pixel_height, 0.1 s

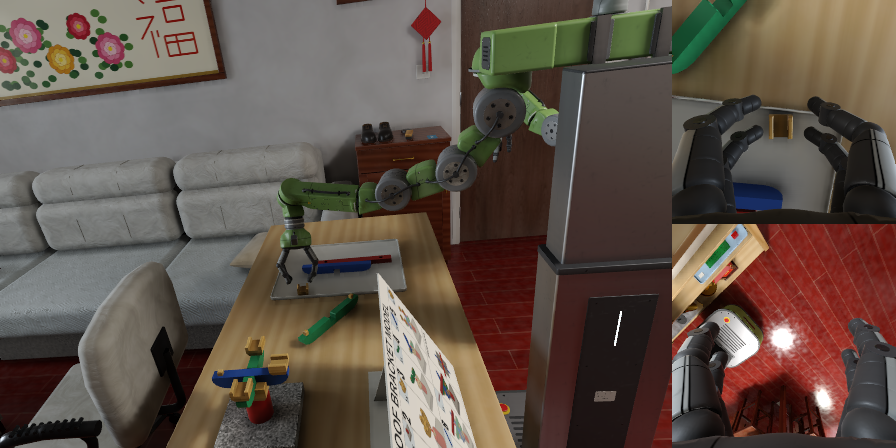R 564 457 1541, -4 100 1, 64 2 77, 126, tips 18 -74 147, 18 74 147, -18 74 147, -18 -74 147. L -185 633 1071, -2 94 -34, -100 -4 -4, 46, tips 18 31 147, 18 -31 147, -18 -31 147, -18 31 146. Base. Camera 705, -5 40 91, 99 12 0

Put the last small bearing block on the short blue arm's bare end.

R497152249t500500500r500500500 L300278068499499496499t500500500i500500500m500500500r500500500 B500500500
